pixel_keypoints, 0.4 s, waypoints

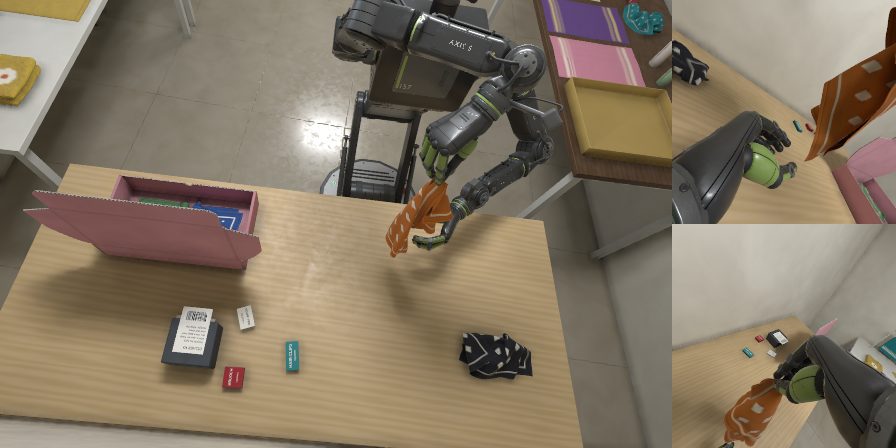R 200 -91 714, -12 65 75, -89 27 -37, 0, tips 16 39 125, 22 50 126, 4 47 126, -13 47 121, -27 49 109. L 231 23 1060, -99 11 4, -9 -91 41, 24, tips 15 -28 124, 21 -66 125, 4 -66 126, -13 -67 122, -28 -68 109. Base. Camera 1082, 10 -42 -90

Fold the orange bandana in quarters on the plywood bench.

R625350500t501518493i499490496m501495497r500501500 L618503503574498504578523501t500500501i500501501m500500500r500500500l500500500 B500500500
